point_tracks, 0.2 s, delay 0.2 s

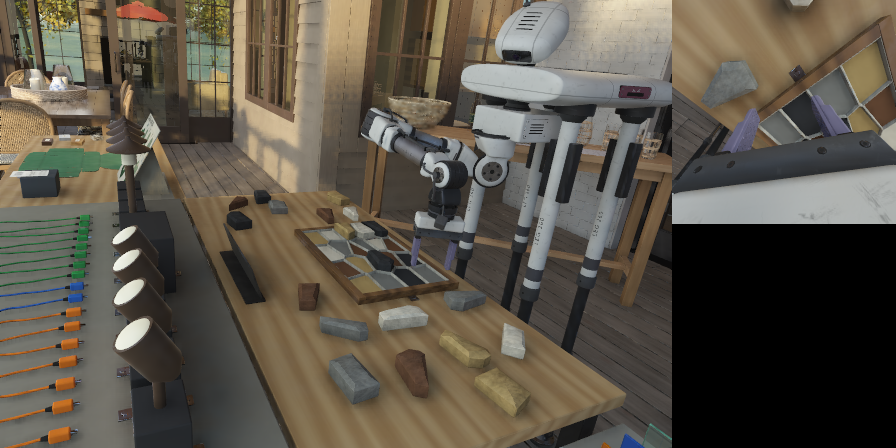R 234 95 1158, -13 93 33, -99 -12 -4, 73. Base. Camera 564, 8 -93 -35
0: (439.6, 215.7, 1.118)
1: (448.4, 263.5, 1.160)
2: (411.3, 259.1, 1.157)
base: (0.000, 0.000, 0.000)

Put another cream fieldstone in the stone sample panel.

0: (479.4, 234.0, 1.020)
1: (489.3, 286.9, 1.054)
2: (447.4, 279.6, 1.066)
